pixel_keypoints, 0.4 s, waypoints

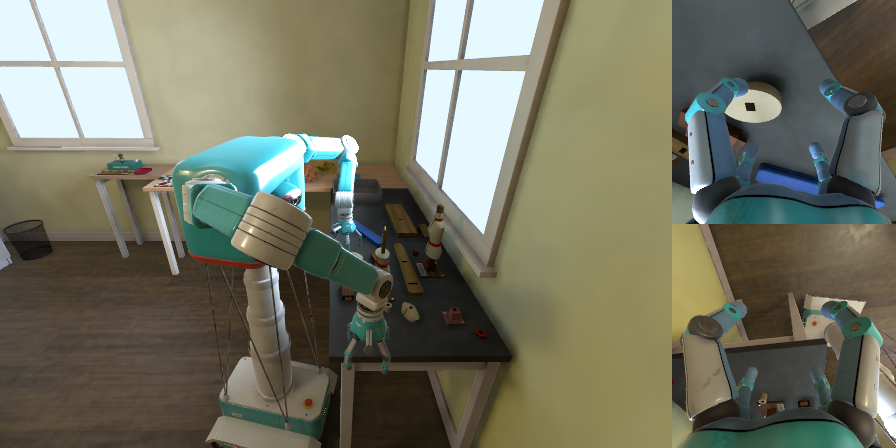R 76 316 751, 0 90 44, -62 -35 70, 102, tips 0 -58 123, 58 0 123, 0 58 123, -58 0 123. L 46 95 1334, 5 90 42, -99 9 -6, 99, tips 0 56 123, 56 0 123, 0 -56 123, -56 0 123. Base. Camera 754, 1 -89 -45

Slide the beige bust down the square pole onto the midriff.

R532635500549718496513667503t500500501i500500500m500501500r500500500 L508505513495544512524539513t500500500i501500500m500500500r500500500 B500500500
